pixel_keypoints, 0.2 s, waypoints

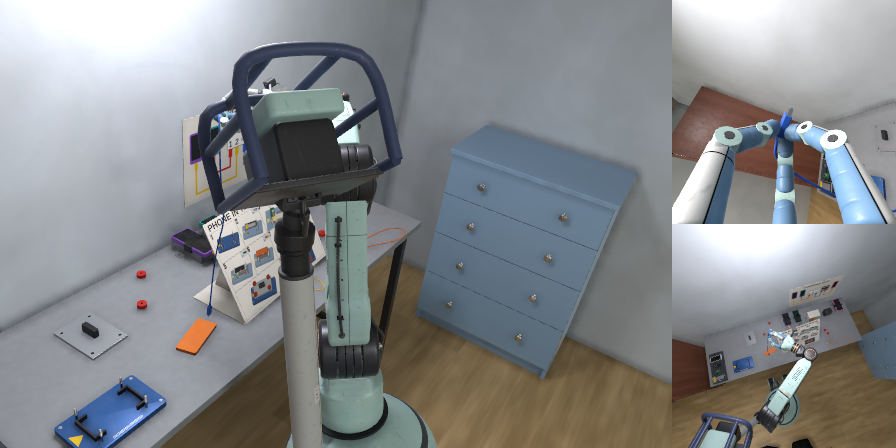R -254 -243 1243, -99 5 -15, -2 89 46, 4, tips 0 -13 146, 5 6 144, -7 6 145. Base. Camera 1072, 11 -85 -51

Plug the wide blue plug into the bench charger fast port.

R438330500383326501384338499t500513493i490491493m513490491 B500484501
